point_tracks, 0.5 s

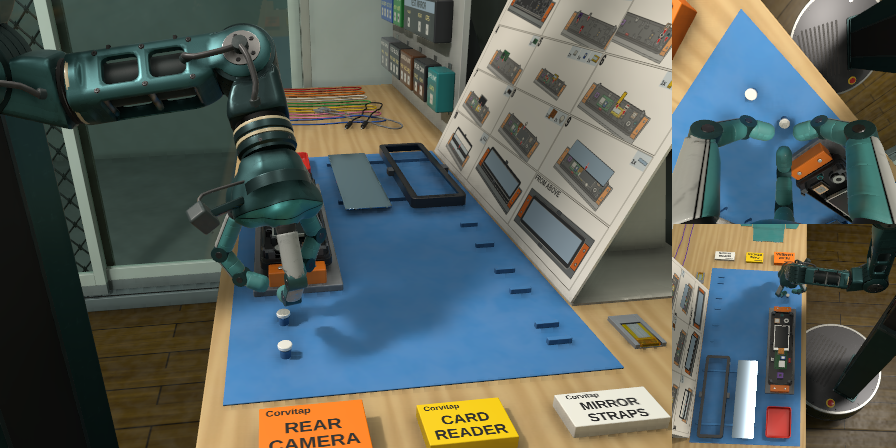R -61 73 636, 3 91 41, -37 -37 85, 24, tips 0 -21 137, 17 10 137, -17 10 136. Base. Camera 370, -2 -91 -41
0: (271.7, 187.1, 0.586)
1: (285.4, 300.1, 0.617)
2: (273.9, 281.1, 0.654)
3: (0.000, -0.021, 0.137)
4: (0.017, 0.010, 0.137)
5: (-0.017, 0.010, 0.136)
base: (0.000, 0.000, 0.000)

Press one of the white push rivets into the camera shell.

0: (273.7, 201.9, 0.595)
1: (287.0, 312.8, 0.625)
2: (275.5, 293.4, 0.662)
4: (0.017, 0.011, 0.137)
5: (-0.018, 0.010, 0.136)
